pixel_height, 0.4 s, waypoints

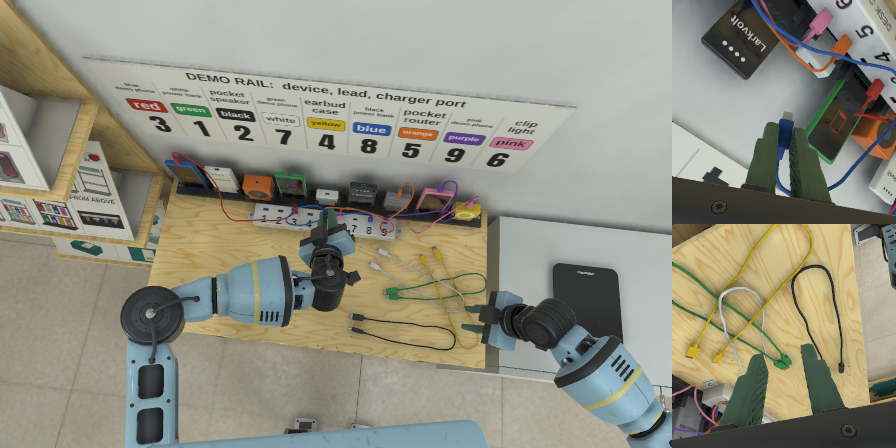R 301 994 89, -41 90 12, -29 0 -96, 30. L -20 936 314, 0 49 87, -88 41 -24, 11. Base. Camera 1123, 0 95 30, 100 0 0

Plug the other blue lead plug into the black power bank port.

R469317129 L347211195510536544489 B500500500
